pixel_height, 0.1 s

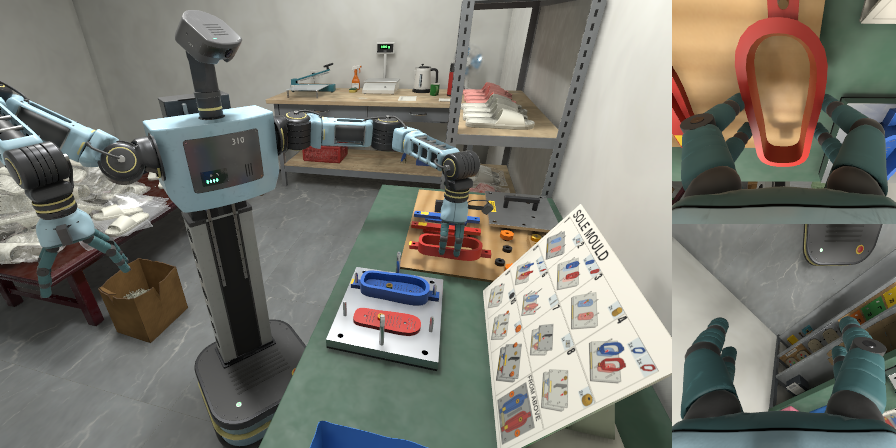R -499 406 569, 0 100 0, 84 0 55, 112, tips 19 -66 131, 19 66 131, -19 66 131, -19 -66 131. L 293 525 835, 0 100 0, -29 0 -96, 69, tips 18 41 131, 19 -44 131, -19 -41 131, -19 39 131. Base. Camera 603, -1 48 88, 100 3 0

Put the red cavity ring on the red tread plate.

R085273197500500500500 L449228144500500500485t500471494i500545488m500544487r500459488 B500500500
